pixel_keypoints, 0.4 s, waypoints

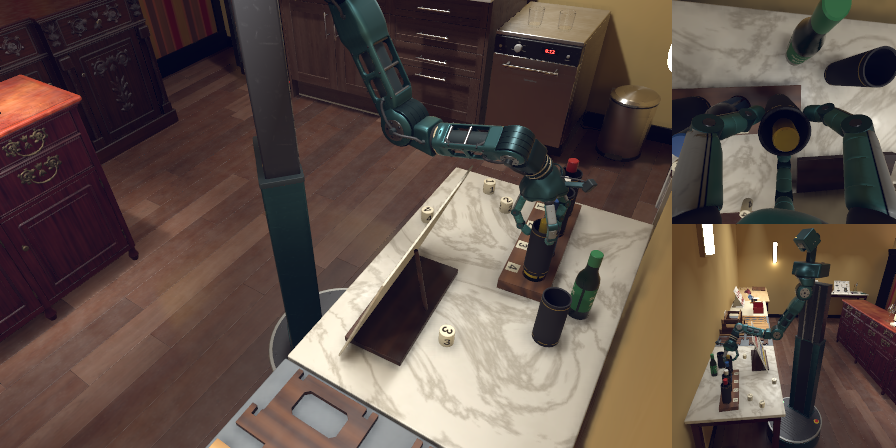R 469 15 1151, 21 86 46, -88 37 -30, 53, tips 0 -34 152, 30 17 152, -31 18 152. Base. Camera 946, -7 -77 -64

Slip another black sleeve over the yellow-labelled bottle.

R702449513713513510695527514t500508498i489494497m511494497 B500500500
